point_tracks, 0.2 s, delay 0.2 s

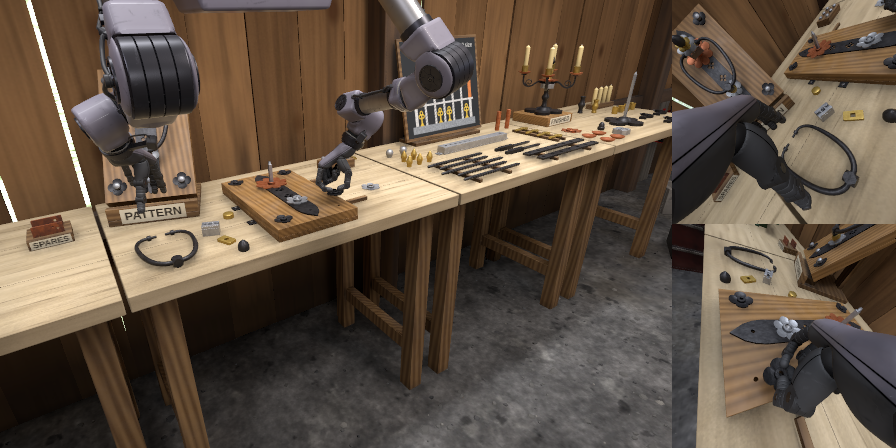R -4 -89 1210, 10 96 25, -99 6 16, 4, tips 15 32 109, 22 57 110, 5 45 63, -12 43 56, -28 40 51. L -413 -58 961, 3 90 43, 6 43 -90, 96, tips 15 12 123, 26 -105 124, 5 -106 125, -16 -106 122, -40 -102 103. Base. Camera 1323, -3 -90 -43
0: (329.5, 148.2, 1.180)
1: (338.0, 191.1, 1.208)
2: (329.5, 191.7, 1.212)
3: (0.015, 0.032, 0.109)
4: (0.022, 0.057, 0.110)
5: (0.005, 0.045, 0.063)
6: (-0.012, 0.043, 0.056)
7: (-0.028, 0.040, 0.051)
10: (137.3, 143.8, 0.909)
11: (140.1, 207.1, 0.908)
12: (157.5, 187.5, 1.013)
13: (0.015, 0.012, 0.123)
14: (0.026, -0.105, 0.124)
15: (0.005, -0.106, 0.125)
16: (-0.016, -0.106, 0.122)
17: (-0.040, -0.102, 0.103)
base: (0.000, 0.000, 0.000)

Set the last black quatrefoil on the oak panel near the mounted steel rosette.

0: (331.1, 156.7, 1.159)
1: (340.4, 199.8, 1.189)
2: (333.2, 200.6, 1.190)
3: (0.016, 0.040, 0.105)
4: (0.021, 0.050, 0.106)
6: (-0.012, 0.042, 0.056)
7: (-0.027, 0.039, 0.051)
10: (137.2, 143.8, 0.909)
11: (140.0, 207.0, 0.908)
12: (157.4, 187.5, 1.013)
